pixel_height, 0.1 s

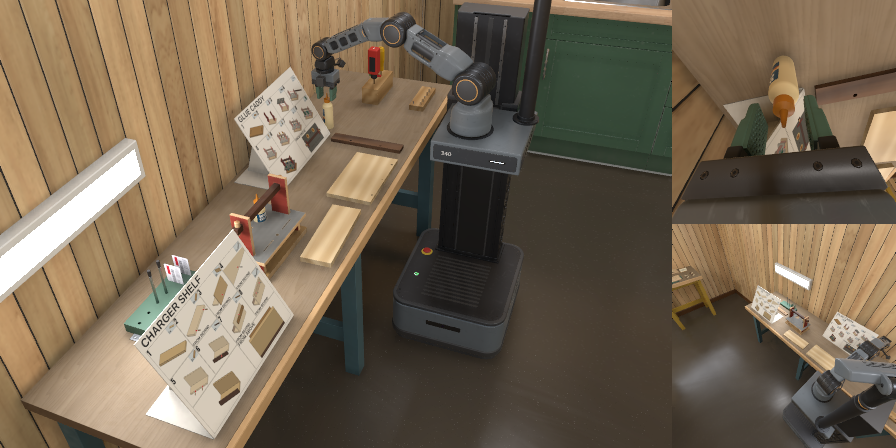R -90 1165 2321, 0 100 -1, 89 0 -45, 44. Base. Camera 1305, -3 61 79, 100 5 0

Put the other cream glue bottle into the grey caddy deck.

R326098126500500500500 B500500500
